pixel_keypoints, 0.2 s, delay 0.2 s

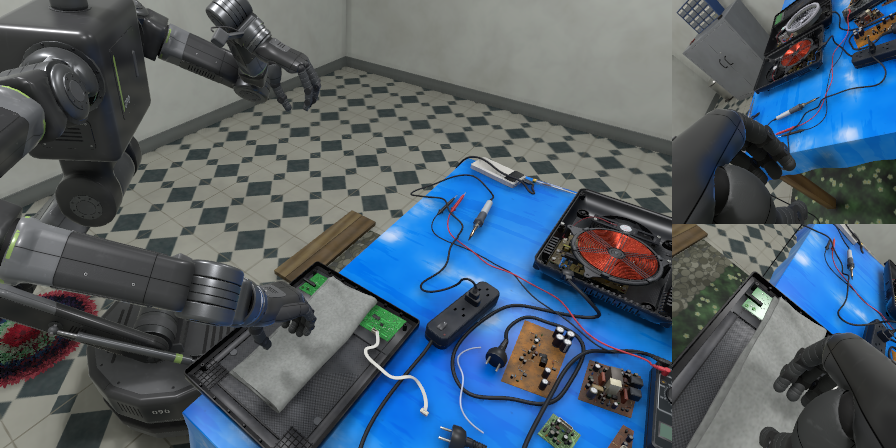R -97 180 714, 0 78 62, 63 -48 60, 33, tips 15 23 124, 21 71 126, 4 71 125, -12 72 122, -27 73 109. L -84 -259 933, 17 80 58, -96 -1 29, 28, tips 15 -25 124, 21 -68 125, 4 -68 125, -12 -69 122, -28 -71 109. Camera 667, 0 -78 -63

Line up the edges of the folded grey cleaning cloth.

R415640484412728486438691490t500500500m500500500r500500499l500501500 L447235499t500500500m500499500r500500500l500500501
